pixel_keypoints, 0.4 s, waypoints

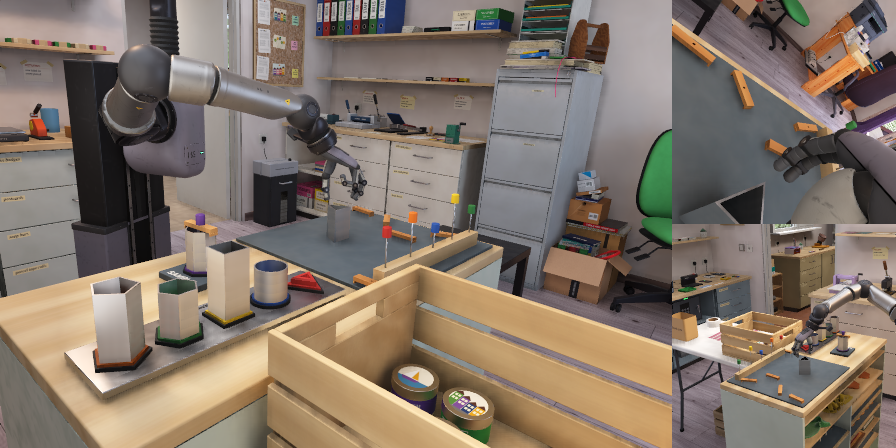R 11 -64 1026, -5 96 29, 94 -5 34, 52, tips 13 7 105, 20 71 105, 5 72 105, -8 34 55. Base. Camera 340, 5 -96 -28

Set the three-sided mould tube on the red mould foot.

R506393508487475507519472509t500499500i500501500m500500500r500500500 B500500500
